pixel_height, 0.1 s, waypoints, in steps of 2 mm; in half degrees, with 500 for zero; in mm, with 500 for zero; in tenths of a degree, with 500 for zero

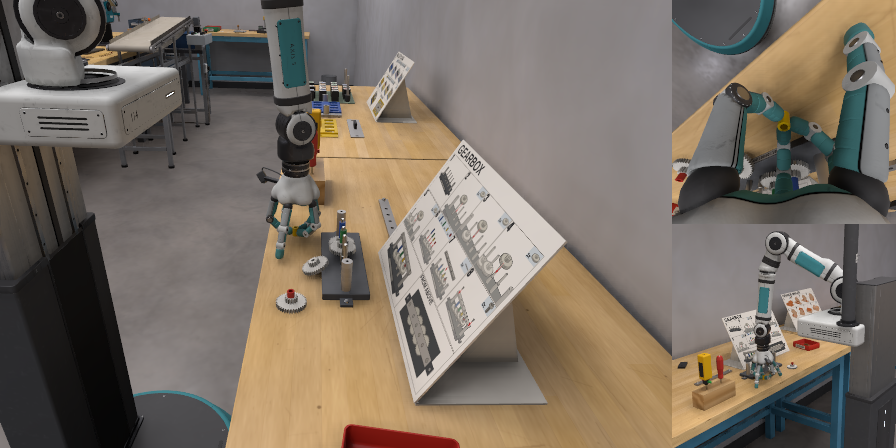R -76 497 940, -1 100 -1, 100 1 4, 11, tips 0 -14 131, 93 -31 143, 8 11 132, -8 10 131, -94 -31 143. Base. Camera 1372, 2 44 90, 100 -3 0

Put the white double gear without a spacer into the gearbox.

R294238431501500500497t500500499i501500499m499500499r501499499l500500500 B500499500
